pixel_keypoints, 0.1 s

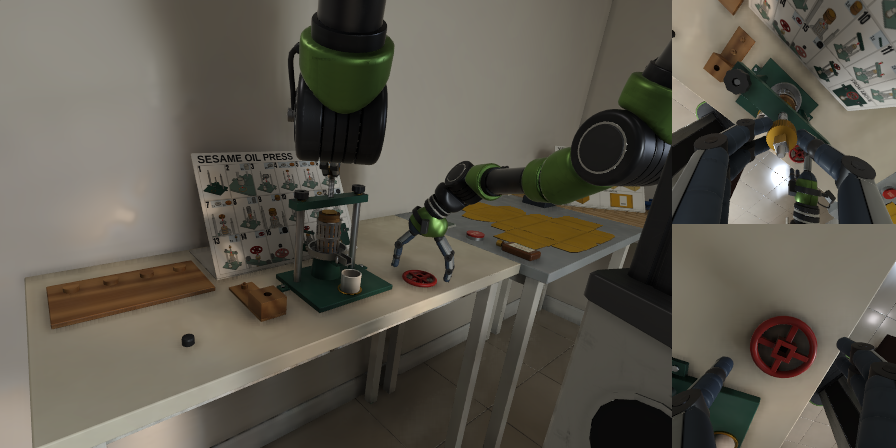R 209 107 959, -8 95 31, 90 20 -38, 113, tips 0 -66 146, 12 65 147, -12 65 147. L -6 -124 865, -8 95 30, 26 -27 93, 23, tips 0 20 145, 12 -20 147, -12 -19 146. Base. Camera 1242, 8 -95 -31

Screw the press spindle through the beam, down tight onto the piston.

R591494500557553501613574499t500500500i500500500m500500499 L500342505498423497494426513t500489496i500510497m500508498 B500500500
